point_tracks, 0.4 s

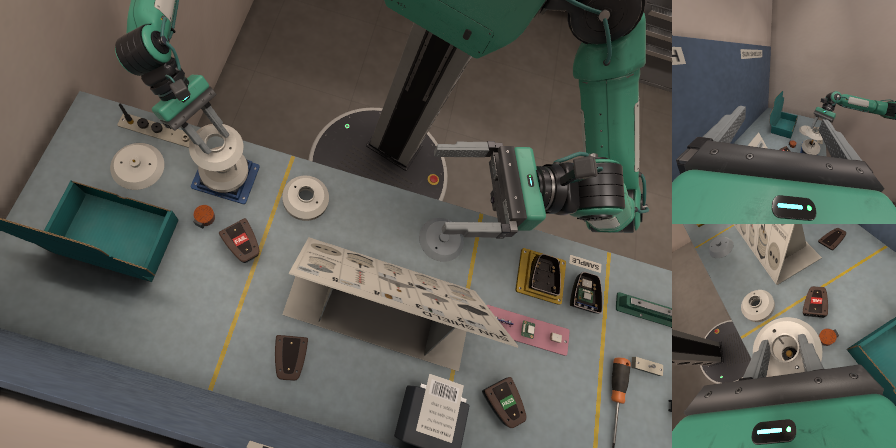R -254 -175 926, 43 65 63, -64 71 -29, 42. L 156 -50 621, -100 -1 -3, -1 -93 38, 110. Base. Camera 1030, 11 -32 -94
0: (175.1, 90.8, 0.850)
1: (223.5, 129.2, 0.935)
2: (202.2, 148.6, 0.917)
10: (531.5, 187.9, 0.625)
11: (442.3, 147.0, 0.645)
12: (451.7, 230.4, 0.596)
base: (0.000, 0.000, 0.000)

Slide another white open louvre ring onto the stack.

0: (176.1, 93.1, 0.857)
1: (222.2, 132.6, 0.941)
2: (204.6, 148.7, 0.926)
10: (531.7, 188.0, 0.625)
11: (442.5, 147.1, 0.645)
12: (452.0, 230.5, 0.596)
